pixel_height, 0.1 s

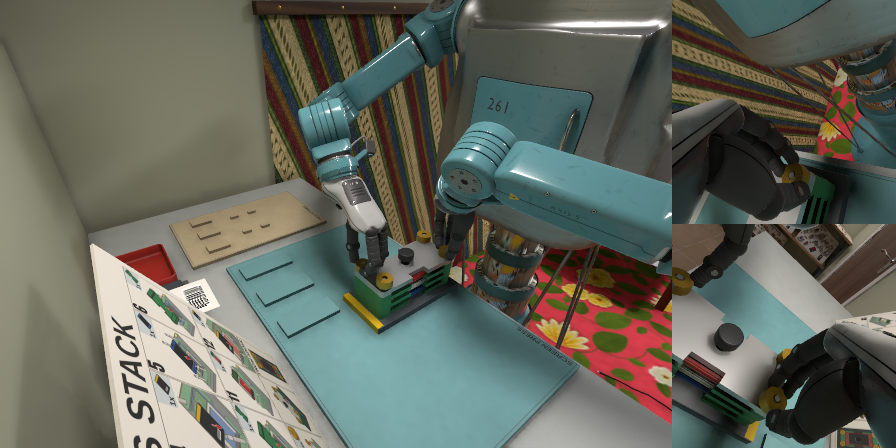R 43 345 456, -1 100 0, 46 1 -89, 17, tips 9 32 123, 24 64 125, 7 64 125. L 189 345 493, -1 100 0, -8 0 -100, 17, tips 18 -31 124, 23 -64 125, 5 -62 124. Base. Camera 443, 0 52 86, 100 0 0

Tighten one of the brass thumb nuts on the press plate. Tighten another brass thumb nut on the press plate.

R362260098500558500484t510513497i499495499m499494498 L446246099499559499486t498484495i499507498m501505498 B500500500
